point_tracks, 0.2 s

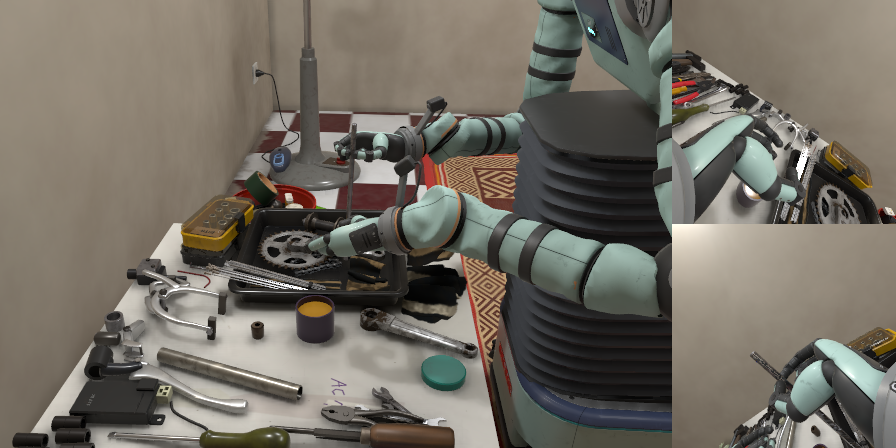R 20 -104 938, -45 42 -79, -90 -20 40, 0, tips 15 30 90, 16 45 92, 5 38 53. L -13 11 899, -40 -9 91, 83 -46 31, 20, tips 13 -17 90, 14 -62 91, 5 -36 63. Camera 969, 0 -89 -46
0: (377.9, 132.4, 1.033)
1: (353.6, 156.8, 0.934)
2: (342.0, 154.7, 0.942)
3: (0.015, 0.030, 0.090)
4: (0.016, 0.045, 0.092)
5: (0.005, 0.038, 0.053)
10: (361.7, 240.1, 0.789)
11: (337.7, 224.4, 0.905)
12: (315.2, 236.9, 0.892)
13: (0.013, -0.017, 0.090)
14: (0.014, -0.062, 0.091)
15: (0.005, -0.036, 0.063)

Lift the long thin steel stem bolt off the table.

0: (383.6, 126.8, 1.055)
1: (360.6, 149.8, 0.956)
2: (349.0, 147.8, 0.964)
3: (0.016, 0.038, 0.086)
4: (0.017, 0.037, 0.087)
10: (349.9, 229.0, 0.788)
11: (329.7, 227.3, 0.907)
12: (307.3, 240.0, 0.892)
13: (0.013, -0.016, 0.090)
15: (0.005, -0.036, 0.062)
